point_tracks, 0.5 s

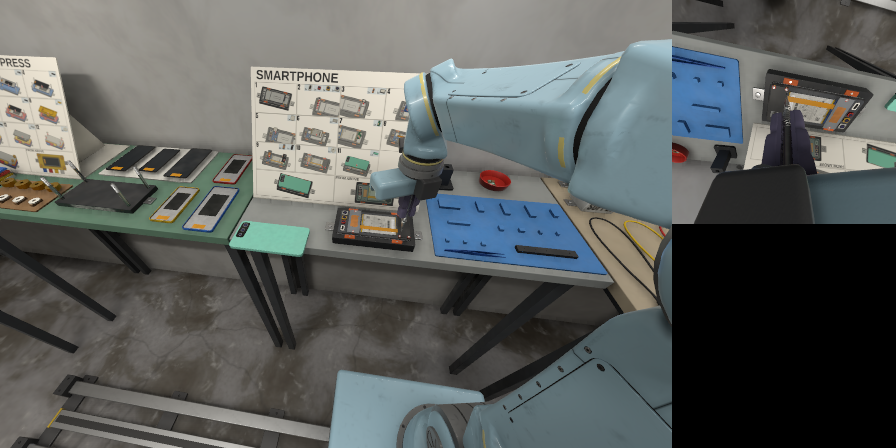R 137 -27 475, 1 70 71, -96 20 -18, 7. Base. Head 8 46. Camera 426, 0 -70 -72
0: (422.6, 151.4, 0.389)
1: (413.9, 207.4, 0.477)
2: (400.9, 210.0, 0.472)
base: (0.000, 0.000, 0.000)
head: (0.141, 0.802)

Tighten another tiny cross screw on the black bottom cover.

0: (419.6, 151.8, 0.393)
1: (406.2, 205.1, 0.485)
2: (404.8, 212.0, 0.472)
